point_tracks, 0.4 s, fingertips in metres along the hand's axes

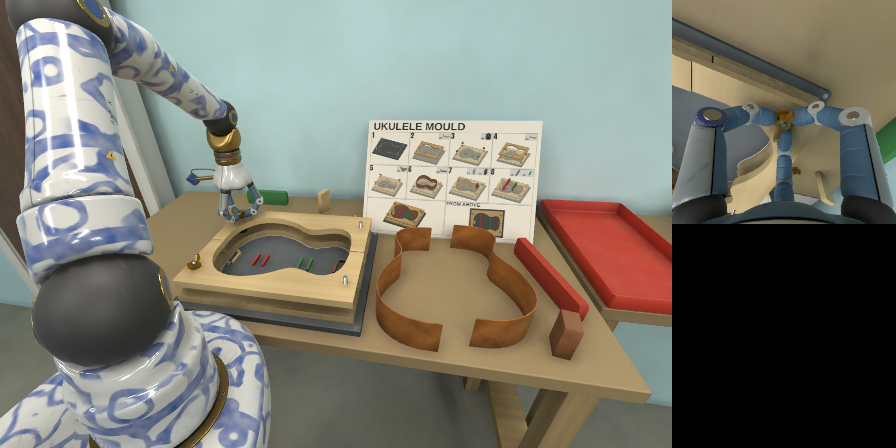R -248 -18 819, 3 87 50, 31 -48 82, 17, tips 0 -18 132, 15 8 132, -13 8 132. Base. Camera 463, -4 -86 -51
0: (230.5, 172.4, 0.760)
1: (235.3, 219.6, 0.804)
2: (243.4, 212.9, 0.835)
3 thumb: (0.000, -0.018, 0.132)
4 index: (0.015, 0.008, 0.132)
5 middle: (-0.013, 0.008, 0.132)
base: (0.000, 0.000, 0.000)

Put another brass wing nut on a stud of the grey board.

0: (230.6, 172.9, 0.760)
1: (235.1, 217.1, 0.819)
2: (244.1, 215.5, 0.825)
3 thumb: (0.000, -0.012, 0.129)
4 index: (0.005, 0.002, 0.126)
5 middle: (-0.003, 0.004, 0.127)
